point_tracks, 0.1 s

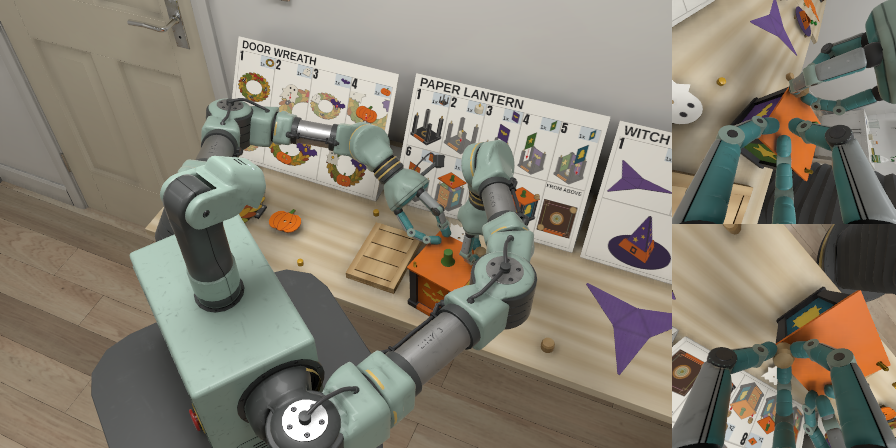R 283 56 1499, 8 67 74, -96 -14 23, 18, tips 0 -17 145, 14 8 145, -15 9 145. L 212 18 1537, 64 77 -6, 29 -31 -90, 13, tips 0 15 147, 13 -7 146, -13 -7 146. Base. Camera 1312, -8 -67 -74
0: (483.1, 209.6, 1.410)
1: (489.3, 252.8, 1.494)
2: (469.8, 249.9, 1.503)
3: (0.000, -0.017, 0.145)
4: (0.014, 0.008, 0.145)
5: (-0.015, 0.009, 0.145)
10: (402.0, 186.4, 1.544)
11: (443.9, 229.6, 1.522)
12: (437.0, 234.6, 1.552)
13: (0.000, 0.015, 0.147)
14: (0.013, -0.007, 0.146)
15: (-0.013, -0.007, 0.146)
base: (0.000, 0.000, 0.000)

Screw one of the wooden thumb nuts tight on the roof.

0: (483.1, 209.1, 1.411)
1: (485.5, 256.1, 1.490)
2: (473.1, 245.9, 1.510)
3: (0.000, 0.007, 0.129)
4: (-0.017, -0.007, 0.121)
5: (0.016, -0.012, 0.120)
10: (401.9, 188.0, 1.548)
11: (444.5, 230.7, 1.523)
12: (435.7, 236.8, 1.561)
14: (0.014, -0.016, 0.148)
15: (-0.014, -0.015, 0.149)
